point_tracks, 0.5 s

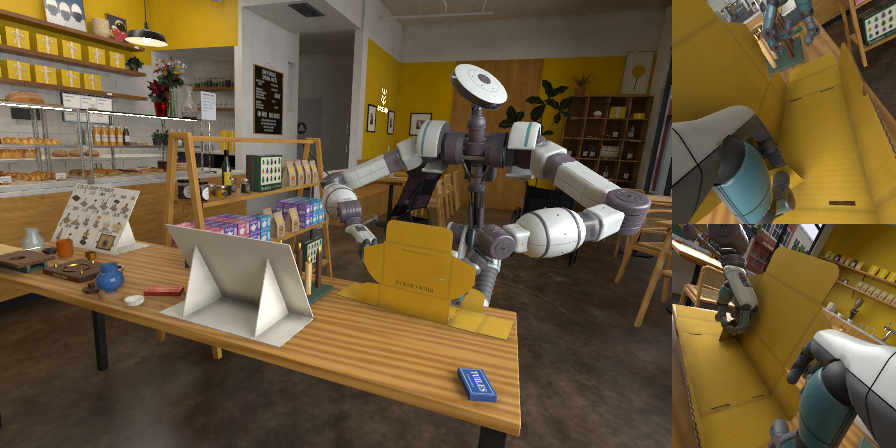R 118 157 1379, 12 99 -8, 20 -10 -98, 34, tips 23 21 139, 23 96 141, 9 54 92. L 338 256 1229, -5 98 21, 99 7 -8, 0, tips 25 -49 132, 28 -68 134, 9 -56 77. Base. Camera 530, 4 -98 -21
0: (364.8, 234.0, 1.388)
1: (367.0, 268.2, 1.405)
2: (371.3, 268.3, 1.353)
3: (0.023, 0.021, 0.139)
4: (0.023, 0.096, 0.141)
5: (0.009, 0.054, 0.092)
10: (448.5, 268.8, 1.204)
11: (447.5, 305.9, 1.228)
12: (441.0, 305.4, 1.230)
13: (0.025, -0.049, 0.132)
14: (0.028, -0.068, 0.134)
15: (0.009, -0.056, 0.077)
base: (0.000, 0.000, 0.000)

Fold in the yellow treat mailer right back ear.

0: (344.8, 248.7, 1.388)
1: (349.8, 283.0, 1.398)
2: (350.9, 283.0, 1.345)
4: (0.023, 0.096, 0.140)
10: (448.3, 273.7, 1.204)
11: (447.7, 310.4, 1.231)
12: (441.1, 309.9, 1.233)
13: (0.026, -0.062, 0.125)
14: (0.030, -0.056, 0.127)
15: (0.009, -0.055, 0.080)
